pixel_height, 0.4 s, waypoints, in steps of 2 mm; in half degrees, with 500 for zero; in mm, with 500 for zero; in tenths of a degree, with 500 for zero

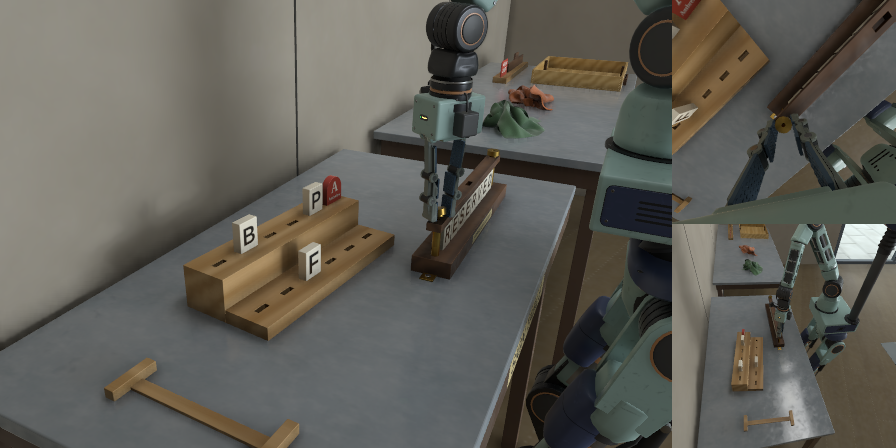R 175 370 898, 0 100 0, 86 0 51, 26. Base. Camera 1292, 0 41 91, 100 -1 0

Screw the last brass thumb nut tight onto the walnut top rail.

R438204461500597500474 B500500500
